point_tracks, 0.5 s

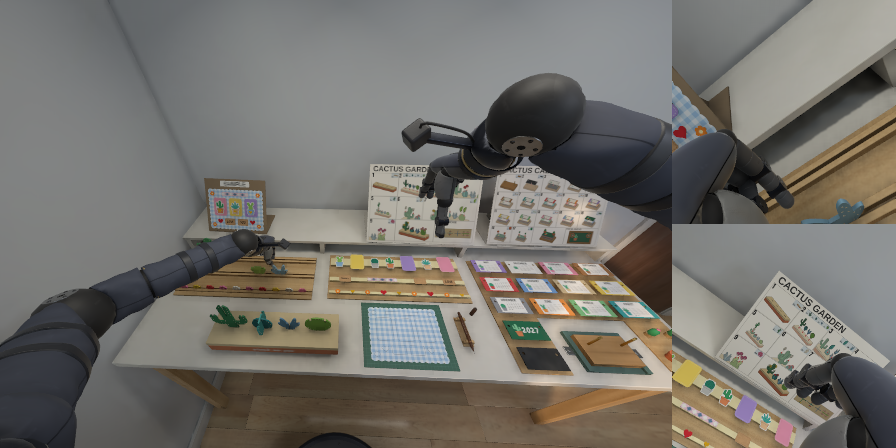R 184 -27 427, 0 75 66, 8 -66 75, 96, tips 15 -12 123, 21 106 124, 4 106 125, -13 107 122, -28 104 102. L -230 128 803, 0 75 66, 1 66 -75, 6, tips 15 -32 124, 15 -62 126, 7 -43 74, -10 -40 66, -21 -39 59. Base. Head 5 41. Camera 729, 0 -75 -66
0: (453.1, 147.7, 0.348)
1: (439.5, 229.6, 0.384)
2: (424.6, 192.1, 0.471)
3: (0.015, -0.012, 0.123)
4: (0.021, 0.106, 0.124)
5: (0.004, 0.106, 0.125)
6: (-0.013, 0.107, 0.122)
7: (-0.028, 0.104, 0.102)
10: (263.6, 234.6, 0.724)
11: (270.0, 261.5, 0.793)
12: (271.5, 256.0, 0.812)
13: (0.015, -0.032, 0.124)
14: (0.015, -0.062, 0.126)
15: (0.007, -0.043, 0.074)
16: (-0.010, -0.040, 0.066)
17: (-0.021, -0.039, 0.059)
base: (0.000, 0.000, 0.000)
head: (0.080, 0.719)

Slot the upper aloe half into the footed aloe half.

0: (453.1, 147.7, 0.348)
1: (439.4, 229.7, 0.383)
2: (424.5, 192.2, 0.470)
10: (264.3, 236.7, 0.730)
11: (270.5, 263.3, 0.799)
12: (271.9, 257.8, 0.819)
14: (0.015, -0.062, 0.125)
15: (0.007, -0.044, 0.074)
17: (-0.021, -0.040, 0.059)
head: (0.082, 0.721)
